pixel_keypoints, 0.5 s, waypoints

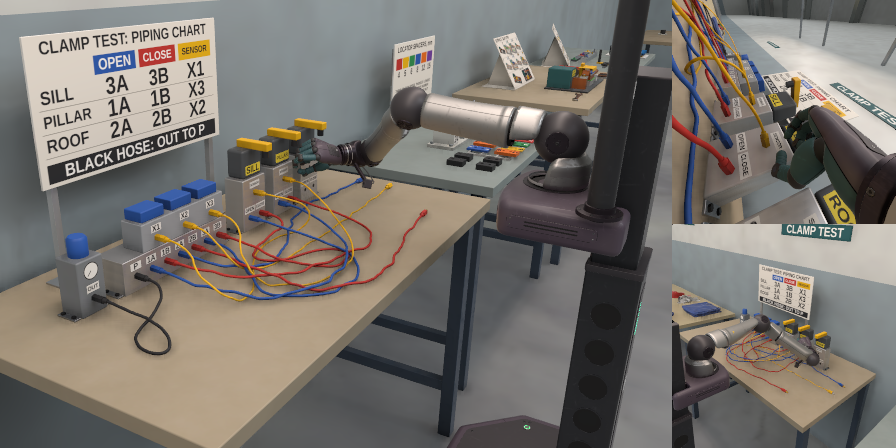R -116 -150 1876, -92 37 15, -28 -33 -90, 10, tips 18 29 107, 18 65 108, 6 44 74, -10 40 66, -21 39 59. Base. Camera 671, 2 -93 -37

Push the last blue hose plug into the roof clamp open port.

R497390498459419500454411495t500500500i500500499m500500500r500500500l500500500 B500500500
